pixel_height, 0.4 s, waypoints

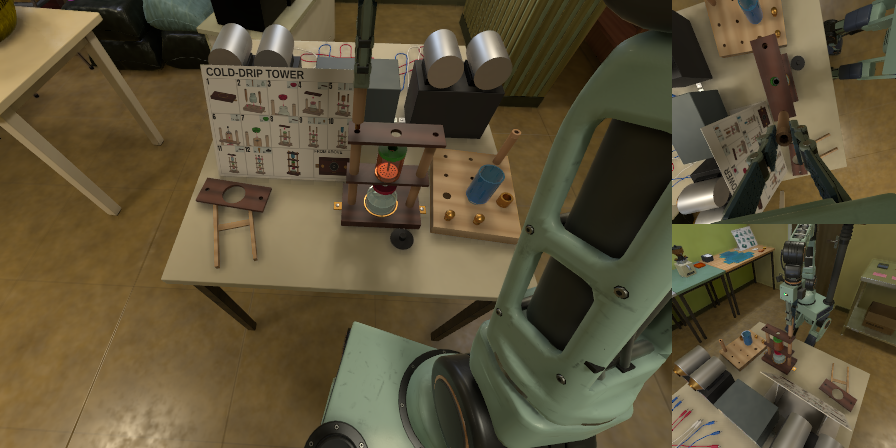R 43 289 468, 0 100 0, -6 0 -100, 21. Base. Camera 696, 0 86 51, 100 0 0

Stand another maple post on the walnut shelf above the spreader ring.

R361069404499500500479 B500500500
